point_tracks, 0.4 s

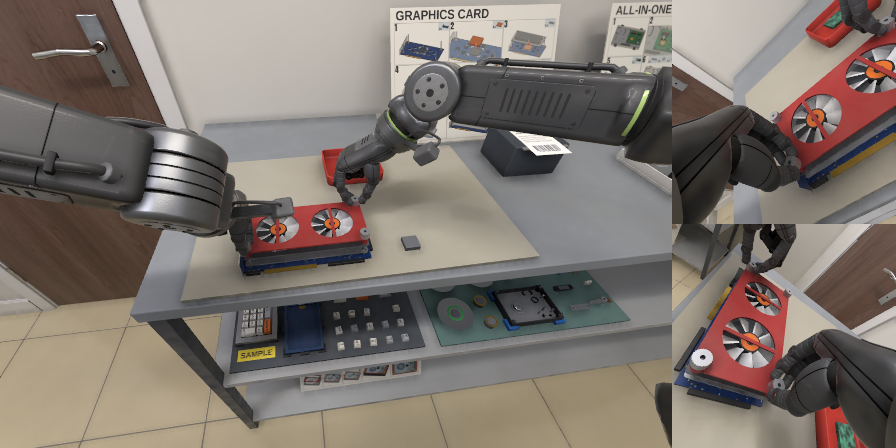R 35 -45 500, 2 71 70, -98 -11 14, 7, tips 13 30 104, 21 50 105, 5 50 105, -8 34 50, -18 33 45. L -133 28 425, 0 72 69, 22 68 -70, 7, tips 12 -29 105, 20 -49 106, 5 -49 105, -8 -34 50, -18 -33 45. Base. Camera 386, 0 -71 -71
0: (357.5, 131.0, 0.416)
1: (363.4, 197.3, 0.498)
2: (347.5, 195.8, 0.502)
3: (0.013, 0.030, 0.104)
4: (0.021, 0.050, 0.105)
5: (0.005, 0.050, 0.105)
6: (-0.008, 0.034, 0.050)
7: (-0.018, 0.033, 0.045)
10: (220.2, 172.9, 0.341)
11: (243.0, 249.4, 0.415)
12: (243.0, 235.7, 0.434)
13: (0.012, -0.029, 0.105)
14: (0.020, -0.049, 0.106)
15: (0.005, -0.049, 0.105)
16: (-0.008, -0.034, 0.050)
17: (-0.018, -0.033, 0.045)
base: (0.000, 0.000, 0.000)

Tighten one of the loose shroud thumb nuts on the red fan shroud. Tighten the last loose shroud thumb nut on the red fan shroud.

0: (358.5, 131.0, 0.416)
1: (357.2, 200.2, 0.493)
2: (352.0, 193.3, 0.506)
3: (0.015, 0.042, 0.100)
4: (0.019, 0.044, 0.103)
5: (0.005, 0.044, 0.103)
6: (-0.008, 0.035, 0.048)
7: (-0.017, 0.033, 0.044)
10: (220.3, 173.3, 0.341)
11: (237.1, 246.0, 0.420)
12: (248.9, 238.6, 0.430)
13: (0.014, -0.045, 0.100)
14: (0.018, -0.041, 0.103)
15: (0.005, -0.043, 0.103)
16: (-0.008, -0.034, 0.049)
17: (-0.018, -0.034, 0.044)
